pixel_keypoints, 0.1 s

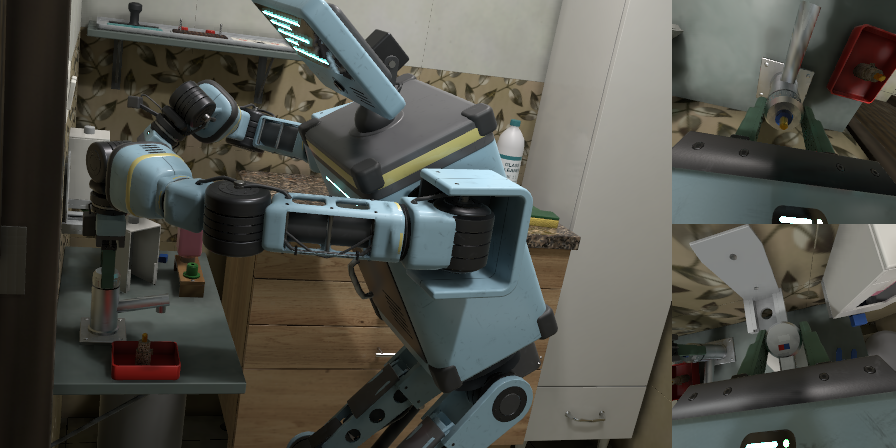R -432 -91 1621, -70 71 6, -26 -33 91, 41. L -405 91 1428, -14 95 29, 29 32 -90, 46. Base. Camera 1441, 14 -94 -30

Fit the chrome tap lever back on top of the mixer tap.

R327367500286436503285426497 L275479499264583502279567498
